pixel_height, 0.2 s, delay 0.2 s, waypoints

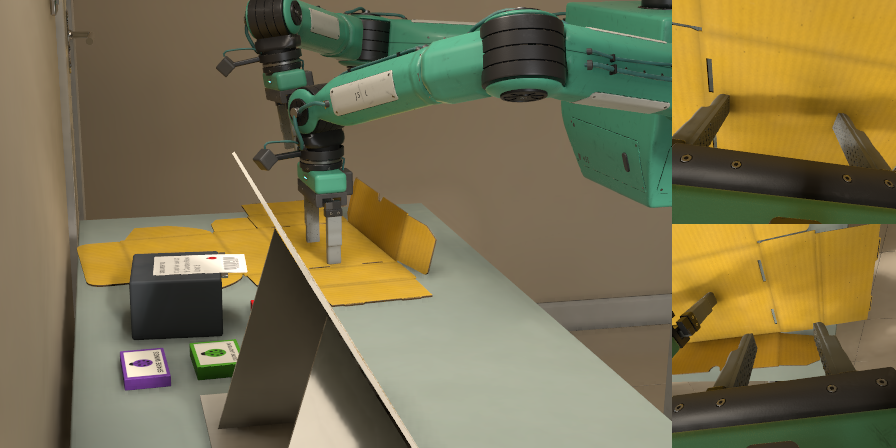R -67 361 1814, 16 99 -5, -28 9 96, 59. L -19 480 1628, 2 100 1, -28 0 96, 109. Base. Camera 495, 0 26 96, 100 0 0

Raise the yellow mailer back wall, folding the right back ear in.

R259162104503499496524 L324254000500502498501 B500500500
